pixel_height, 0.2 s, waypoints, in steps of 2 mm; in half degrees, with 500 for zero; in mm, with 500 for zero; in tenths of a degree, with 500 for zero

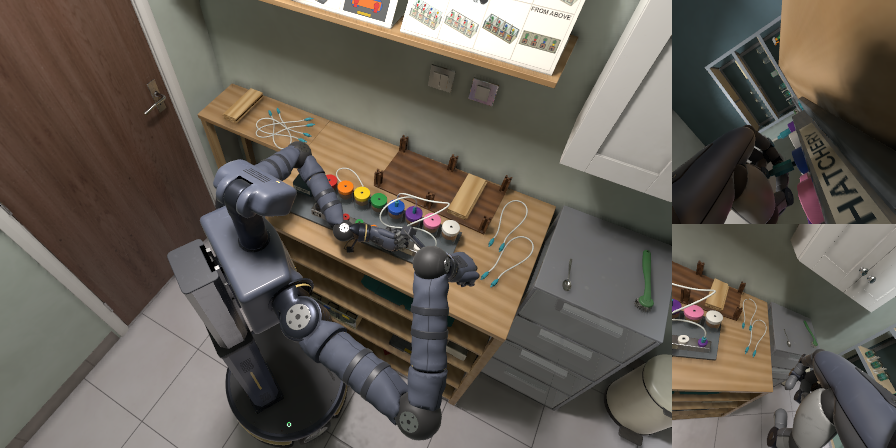R 256 975 521, 0 100 0, 86 0 51, 15, tips 17 26 107, 17 68 108, 6 44 74, -10 40 66, -21 39 59. L 212 1256 853, 84 14 53, -53 2 85, 0, tips 17 -41 105, 19 -51 108, 6 -46 61, -10 -43 56, -22 -42 51. Base. Camera 2204, -2 81 58, 100 3 0

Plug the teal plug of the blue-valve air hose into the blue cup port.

R450279614500500500501t500500501i500500500m500500500r500500500l500500500 L404235464500500503501t505475481i506524479m500502502r500500500l500500500 B500500500
